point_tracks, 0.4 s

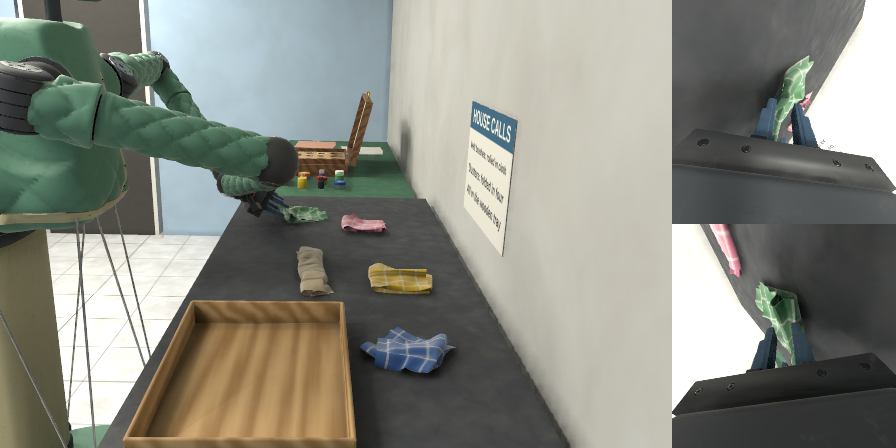R -176 -48 1989, 72 38 58, -53 84 11, 22. L -199 -74 2070, 85 52 13, 53 -84 -11, 22. Base. Camera 1431, 2 -96 -29
0: (252.6, 193.8, 1.920)
1: (285.0, 203.2, 1.987)
2: (278.5, 213.9, 1.992)
10: (246.8, 183.2, 2.054)
11: (280.2, 196.4, 2.068)
12: (273.8, 206.8, 2.073)
base: (0.000, 0.000, 0.000)

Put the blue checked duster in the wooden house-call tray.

0: (244.0, 188.6, 1.908)
1: (276.9, 198.2, 1.975)
2: (270.3, 208.9, 1.980)
10: (238.7, 178.4, 2.042)
11: (272.4, 191.7, 2.056)
12: (265.9, 202.2, 2.061)
